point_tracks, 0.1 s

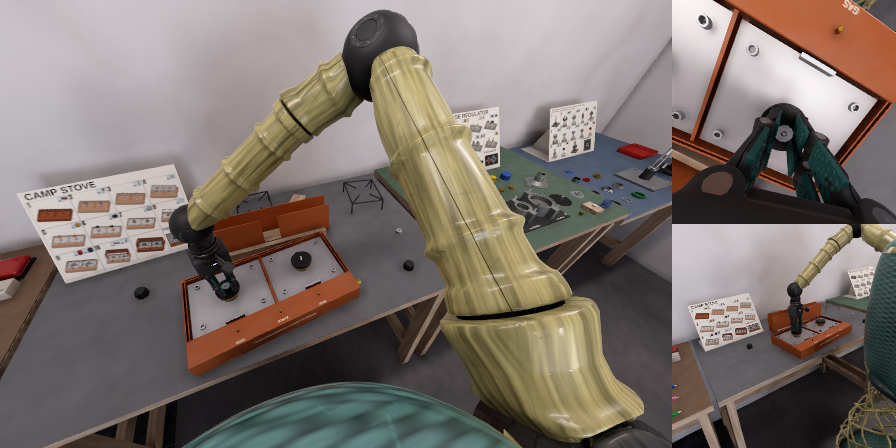R -313 170 691, 0 74 67, -77 43 -47, 19. Base. Head -18 43. Camera 692, 0 -74 -68
0: (209.1, 255.7, 0.610)
1: (230.6, 279.6, 0.700)
2: (216.8, 287.2, 0.682)
base: (0.000, 0.000, 0.000)
head: (-0.312, 0.744)

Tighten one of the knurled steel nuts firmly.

0: (209.3, 255.6, 0.611)
1: (230.1, 279.6, 0.700)
2: (217.6, 287.2, 0.682)
